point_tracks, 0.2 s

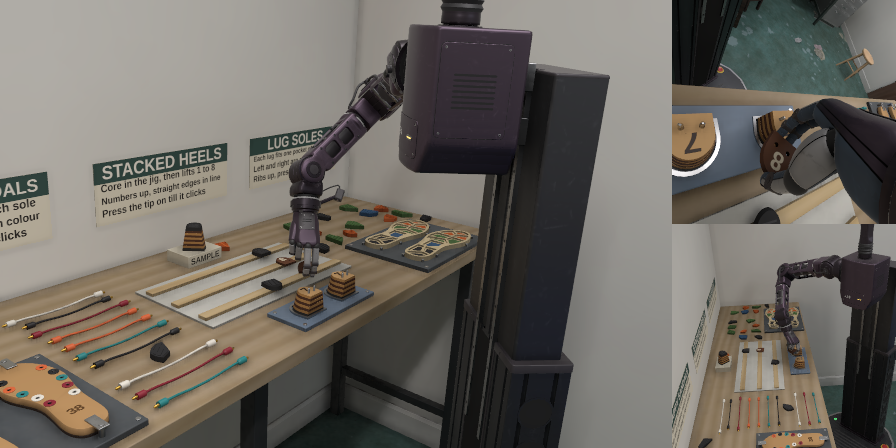R -61 90 1404, -12 88 47, 11 48 -87, 41, tips 12 12 104, 20 65 105, 5 65 105, -8 35 47, -18 35 43. Base. Camera 601, 5 -95 -30
0: (312.5, 215.7, 1.347)
1: (306.0, 257.1, 1.430)
2: (308.0, 272.3, 1.377)
3: (0.012, 0.012, 0.104)
4: (0.020, 0.065, 0.105)
5: (0.005, 0.065, 0.105)
6: (-0.008, 0.035, 0.047)
7: (-0.018, 0.035, 0.043)
base: (0.000, 0.000, 0.000)

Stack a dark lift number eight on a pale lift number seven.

0: (312.6, 217.8, 1.335)
1: (302.3, 265.7, 1.397)
2: (311.9, 275.0, 1.360)
3: (0.013, 0.024, 0.103)
4: (0.020, 0.059, 0.104)
5: (0.005, 0.057, 0.103)
7: (-0.018, 0.034, 0.043)
